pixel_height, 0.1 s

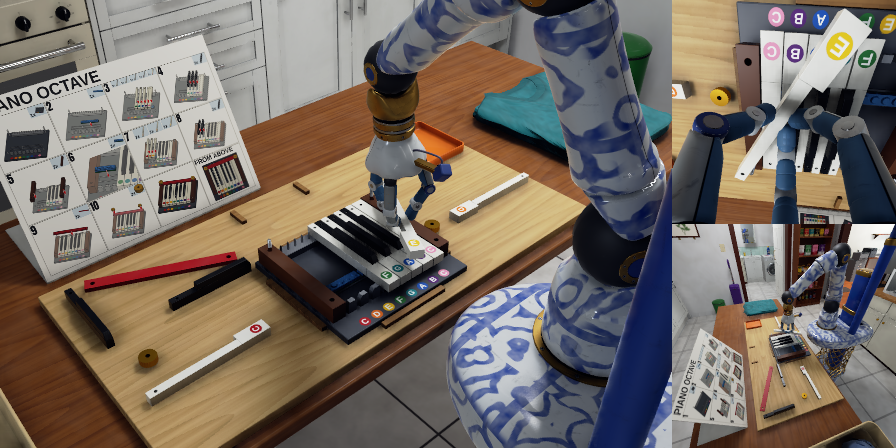R 86 660 921, 8 100 2, -97 8 -23, 11, tips 0 -17 146, 9 8 144, -9 8 144. Base. Camera 765, -1 59 81, 100 2 0

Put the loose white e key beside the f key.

R367225104497471499489t500507496i499496499m503496498 B500500500
